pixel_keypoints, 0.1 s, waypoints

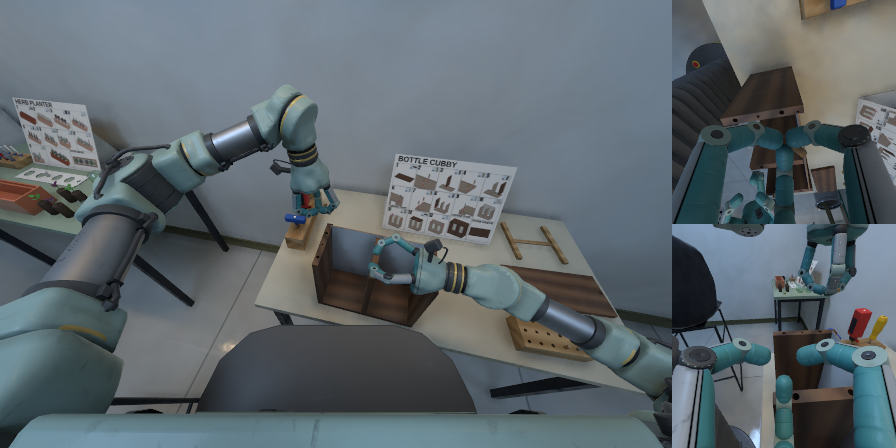R 79 83 500, -93 -14 33, 35 -27 89, 30, tips 0 -23 133, 20 11 133, -20 12 133. L -42 -31 568, 15 68 72, -7 -71 70, 4, tips 0 11 132, 8 -5 131, -9 -4 132. Base. Head 0 49. Camera 728, 0 -66 -75

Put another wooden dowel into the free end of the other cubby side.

R591571502533560507536548495t500500500i500500500m500500500 L466415481481474475483480483t500490493i489509490m512509488 B500501500 E504499
